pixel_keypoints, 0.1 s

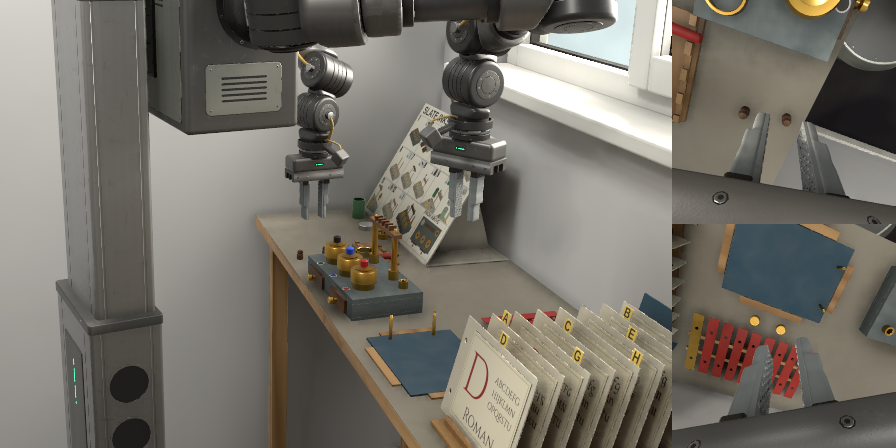R 205 -20 1565, -2 95 30, -77 -21 60, 22. L -46 -25 2016, -2 95 30, -90 11 -41, 26. Base. Camera 701, 3 -95 -30

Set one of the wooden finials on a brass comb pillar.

R631370500638484500615476500 L467414515457498515476495515
